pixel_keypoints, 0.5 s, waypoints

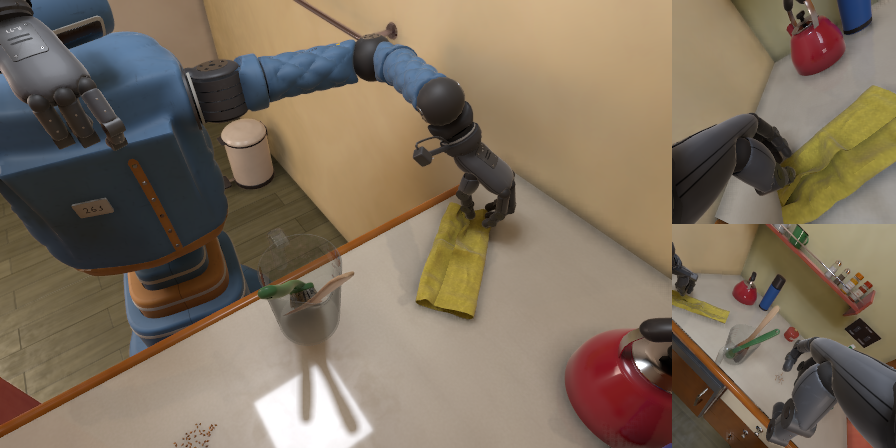R -280 -98 497, 5 67 74, 68 52 -52, 28, tips 17 16 108, 27 77 109, 6 44 75, -13 40 66. L 253 -17 755, 2 67 74, -90 -30 30, 14, tips 17 -36 123, 25 -66 124, 6 -67 124, -14 -62 121. Camera 602, -5 -67 -74

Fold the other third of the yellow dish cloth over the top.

R206223499254362502272389497t500500500i500500500m500500500r500501499 L688418373652498392683510383t500512500i500496500m500497500r499492500
